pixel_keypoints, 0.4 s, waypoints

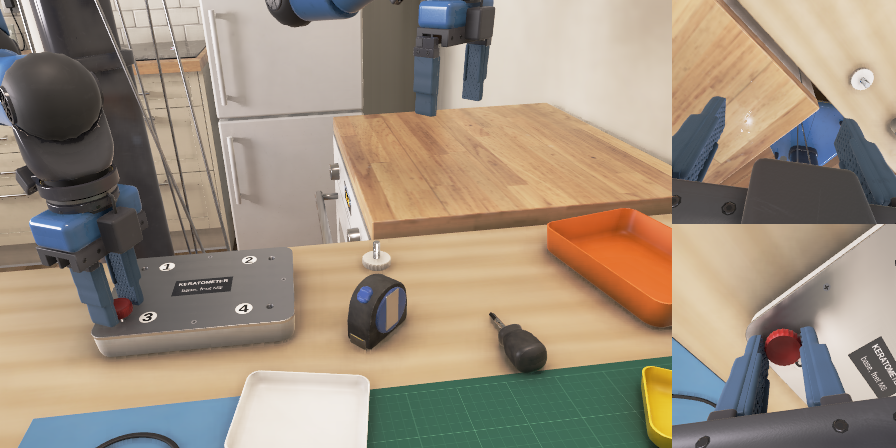R -238 86 533, 4 88 47, 35 -45 82, 29. L 155 -171 665, 4 88 47, -74 34 -58, 94. Base. Camera 371, -4 -88 -47

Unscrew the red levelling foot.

R250466498284629505278599493 L619166500 B500500500
